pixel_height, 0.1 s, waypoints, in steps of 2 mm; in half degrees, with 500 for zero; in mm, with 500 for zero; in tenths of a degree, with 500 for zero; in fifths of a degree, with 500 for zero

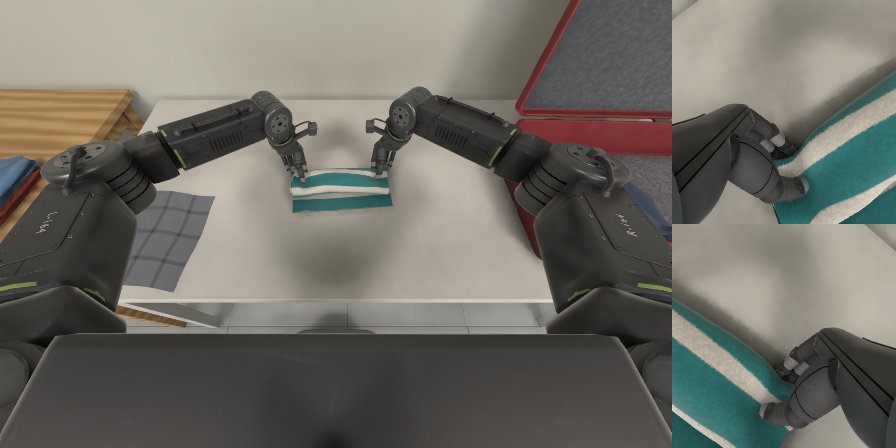R 112 503 455, -15 87 -46, -6 46 89, 24, tips 13 14 105, 17 51 106, 3 50 106, -10 49 102, -23 48 91. L -91 502 442, 20 87 -44, 6 -46 -89, 21, tips 14 -15 105, 18 -49 106, 3 -47 105, -11 -47 103, -23 -55 92. Base. Head 0 60. Camera 1285, 0 87 50, 100 0 0

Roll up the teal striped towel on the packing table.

R375172391501500500484t500503500i500493500m500495500r500494500l500495500 L302176391499500500483t498498499i499507499m500505500r501506499l500506500 B500500500 E500500
